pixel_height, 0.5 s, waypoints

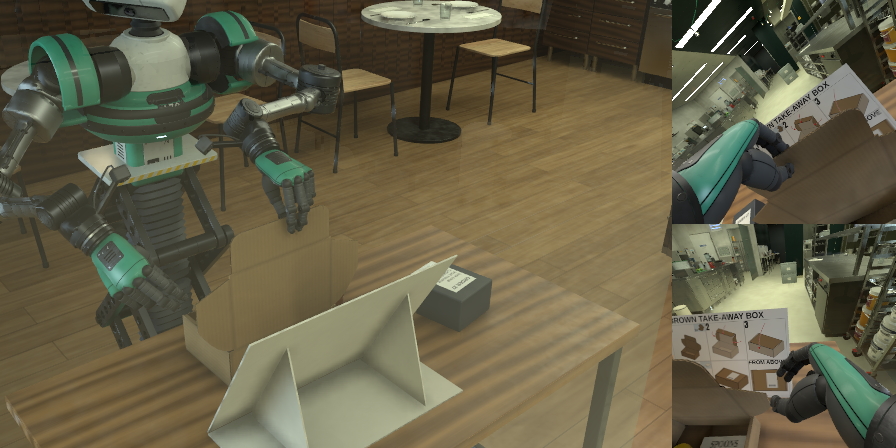R -260 649 1062, 61 75 27, 41 -1 -91, 28, tips 15 26 125, 23 69 125, 6 68 125, -10 40 66, -21 39 60. L -75 601 1213, 22 94 -26, -61 34 72, 0, tips 15 -38 124, 23 -52 125, 6 -52 126, -10 -40 60, -21 -40 55. Base. Camera 888, 0 44 90, 100 0 0

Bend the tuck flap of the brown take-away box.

R173291239499499500501t500500500i500499499m500500500r500500499l500500500 L284221282463499468500t501490497i499504498m500506497r500499497l500499497 B500500499
